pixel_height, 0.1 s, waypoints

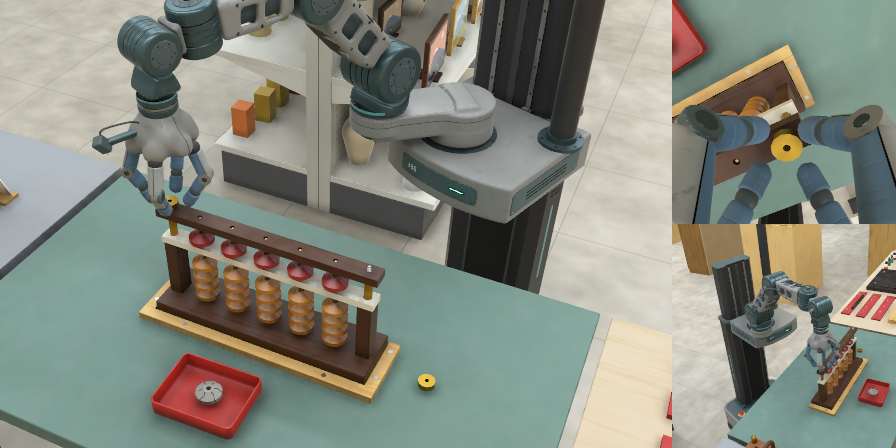R -254 814 1090, 0 100 0, 12 0 99, 40, tips 0 -29 157, 29 0 157, 0 30 157, -29 0 157. Base. Camera 1044, 1 62 78, 100 -1 0

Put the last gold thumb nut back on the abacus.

R193189255500457500501i501500500m500500500r500500500 B501500500
